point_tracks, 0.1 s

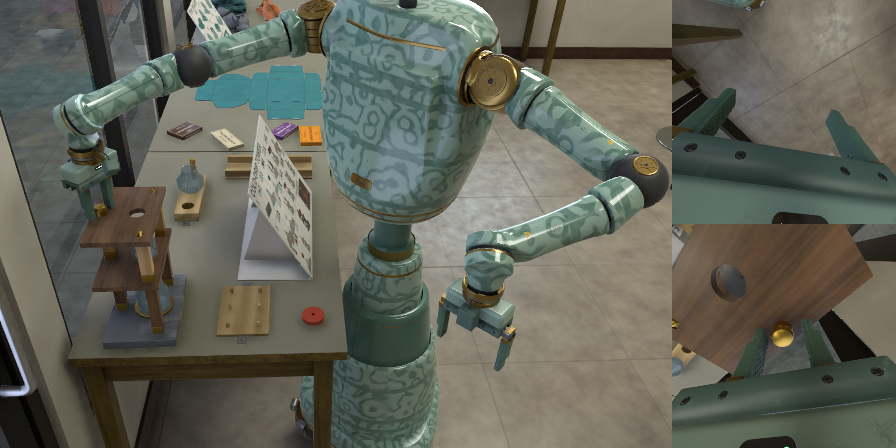R -499 -33 1315, -3 82 57, -47 50 -73, 42. L 243 221 1130, -3 82 58, 74 40 -53, 110. Base. Camera 1051, 3 -82 -58
0: (87.3, 157.5, 1.247)
1: (109.4, 200.7, 1.338)
2: (87.7, 214.7, 1.293)
10: (479.9, 295.2, 1.060)
11: (501.1, 363.5, 1.095)
12: (439.4, 327.1, 1.164)
base: (0.000, 0.000, 0.000)

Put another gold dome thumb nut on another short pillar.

0: (86.4, 153.6, 1.241)
1: (108.7, 197.3, 1.333)
2: (86.9, 211.1, 1.287)
10: (479.9, 295.1, 1.061)
11: (501.1, 363.4, 1.095)
12: (439.4, 327.1, 1.164)
